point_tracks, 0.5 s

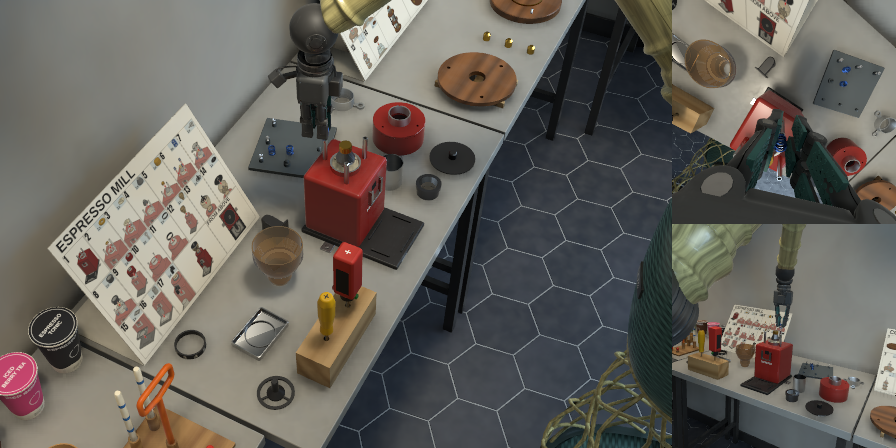R -38 -191 1752, 0 65 76, 20 -74 64, 16. Base. Camera 1452, 0 -66 -75
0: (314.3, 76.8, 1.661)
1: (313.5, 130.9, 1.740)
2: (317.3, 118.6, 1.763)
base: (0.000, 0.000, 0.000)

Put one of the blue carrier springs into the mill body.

0: (314.6, 81.3, 1.669)
1: (314.1, 133.9, 1.750)
2: (317.3, 123.6, 1.769)
